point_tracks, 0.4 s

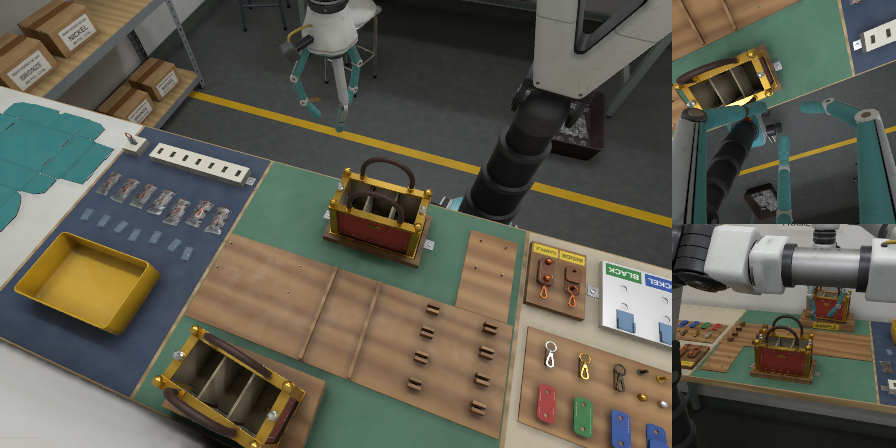R -4 -205 680, 4 52 86, -31 -81 50, 50, tips 0 -32 199, 27 15 199, -27 16 199. Base. Camera 740, -4 -52 -86
0: (329.7, 55.9, 0.578)
1: (338.6, 126.6, 0.663)
2: (327.3, 102.2, 0.698)
3: (0.000, -0.032, 0.199)
4: (0.027, 0.015, 0.199)
5: (-0.027, 0.016, 0.199)
base: (0.000, 0.000, 0.000)

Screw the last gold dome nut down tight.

done
